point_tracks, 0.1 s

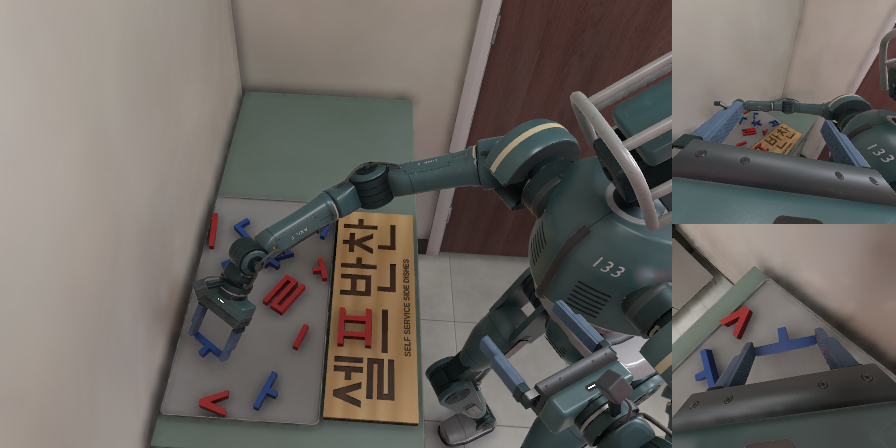R -262 245 1210, -42 87 24, -78 -49 40, 83. L 246 136 754, -46 -63 62, 89 -34 31, 110. Base. Camera 1946, 2 -65 -76
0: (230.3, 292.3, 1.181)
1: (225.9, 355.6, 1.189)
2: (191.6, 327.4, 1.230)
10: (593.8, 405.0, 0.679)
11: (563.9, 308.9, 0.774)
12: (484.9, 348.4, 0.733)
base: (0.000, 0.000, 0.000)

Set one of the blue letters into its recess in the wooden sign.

0: (243.6, 284.1, 1.183)
1: (231.5, 344.7, 1.195)
2: (205.6, 315.8, 1.240)
10: (593.6, 404.8, 0.679)
11: (563.8, 308.8, 0.775)
12: (484.7, 348.2, 0.734)
